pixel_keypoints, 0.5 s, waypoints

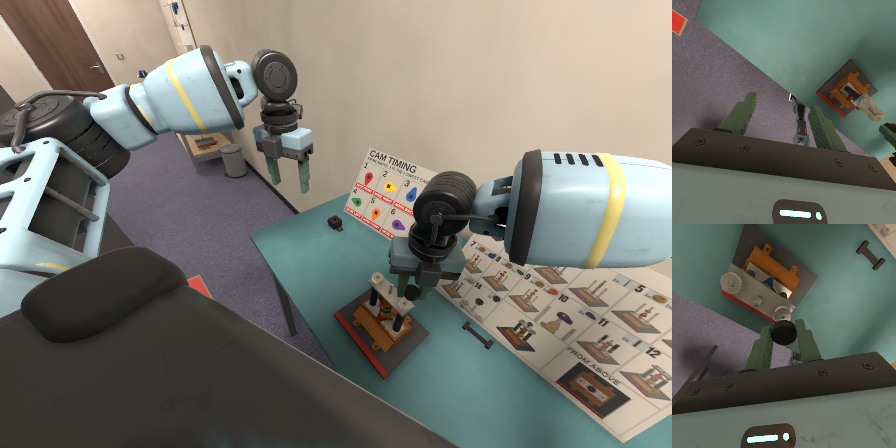R 149 132 440, -1 77 64, 99 9 -10, 31. L -106 -95 517, 0 76 65, 89 29 -35, 70. Base. Camera 597, 0 -76 -65

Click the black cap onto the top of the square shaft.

R578519556554580546576585548 L445357499 B500500500
